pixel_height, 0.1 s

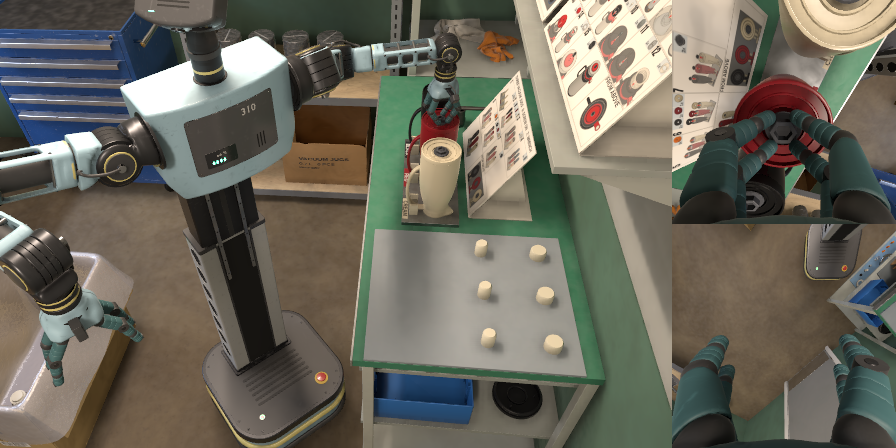R -425 792 494, 0 100 0, 81 0 58, 112, tips 19 -66 131, 19 66 131, -19 66 131, -19 -66 131. L 268 1022 1406, 0 100 0, -97 0 -24, 13, tips 20 13 131, 19 -17 132, -19 -15 131, -19 13 131. Base. Camera 1284, -3 72 69, 100 4 0

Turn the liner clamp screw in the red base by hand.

R093348492500500500500 L440116262500498500501t499506500i500498499m500496500r500505500 B500500500
